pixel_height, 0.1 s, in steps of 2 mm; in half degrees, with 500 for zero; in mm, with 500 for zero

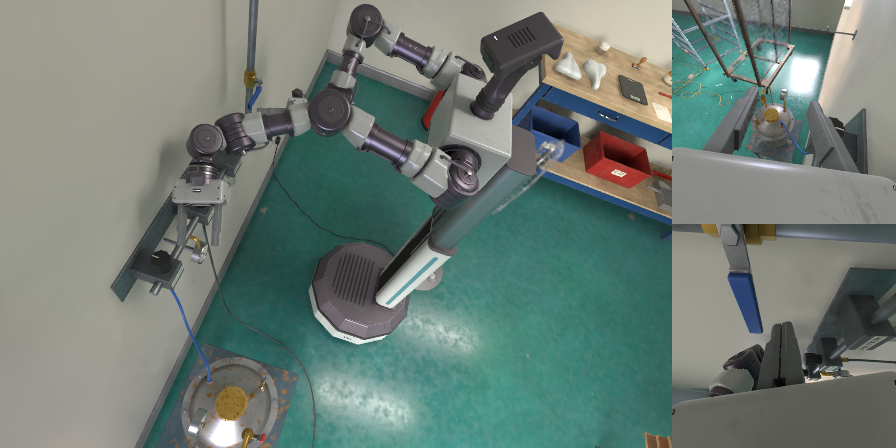R -44 792 795, -99 2 -16, -3 96 29, 0. L -121 796 385, 7 40 -92, -97 25 3, 63. Camera 2075, 20 84 50, 97 -23 0

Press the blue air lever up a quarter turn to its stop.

R244108647501504504500 L185245625504515507500
